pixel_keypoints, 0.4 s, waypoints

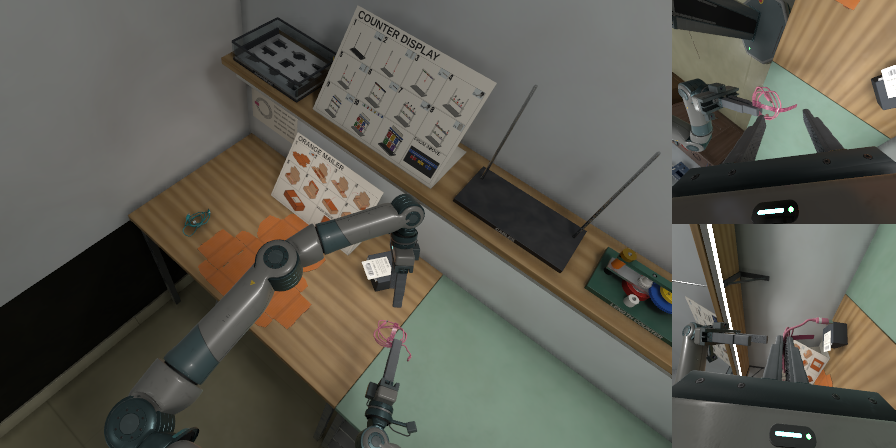R 166 333 1219, 31 -76 57, -11 57 82, 6. L 165 192 1229, -4 86 50, 1 -50 86, 70. Base. Camera 2308, 11 -56 -82

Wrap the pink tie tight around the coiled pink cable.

R548742500559678502558680497 L563549500 B499516500
